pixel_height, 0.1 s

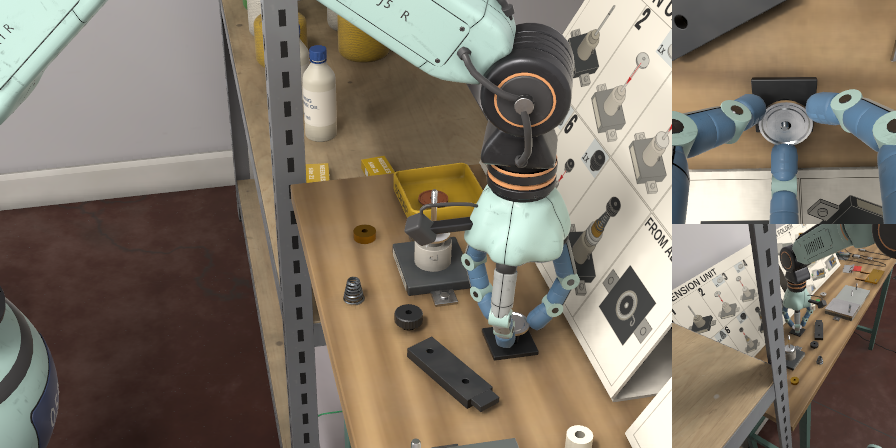R 148 671 827, 1 100 0, 36 -1 93, 30, tips 0 -22 148, 21 12 147, -20 12 147. Camera 703, -2 56 83, 100 3 0

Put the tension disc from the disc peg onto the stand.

R511317032500500500485t500505497i495497497m505497497
